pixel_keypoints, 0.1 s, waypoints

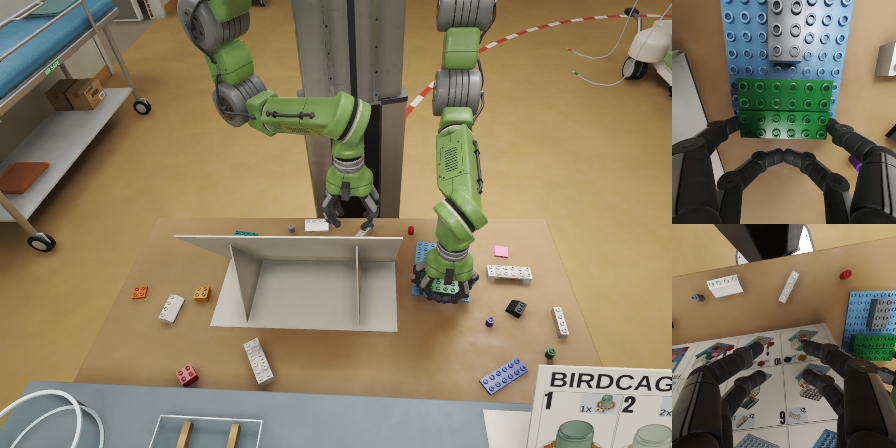R 36 -13 890, 7 68 73, 98 10 -18, 43, tips 19 -30 146, 18 29 146, -18 29 146, -18 -30 146. L 236 154 894, 7 67 74, 98 11 -19, 89, tips 18 52 146, 18 -53 146, -18 -6 139, -18 6 139. Base. Camera 802, -7 -68 -73

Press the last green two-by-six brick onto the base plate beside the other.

R513428500503488499528492501i500500500m500500500r500500500 L611556510625609510582600507t500468496i500546491m500507496r500493496 B500500500
